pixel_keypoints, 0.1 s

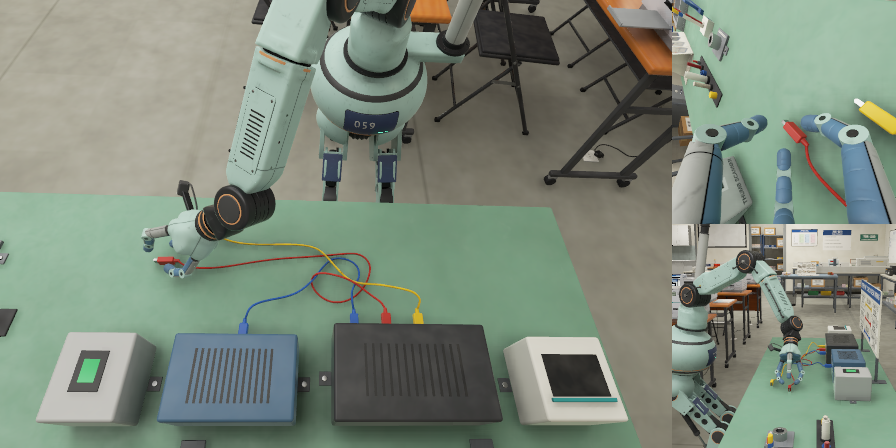R -340 56 733, -77 35 54, 64 38 67, 45, tips 0 -30 146, 26 15 147, -27 15 147. Base. Camera 713, 6 -53 -85

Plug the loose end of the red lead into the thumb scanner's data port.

R364516513317539516343553506t500505500i496497499m505497499 B500500500
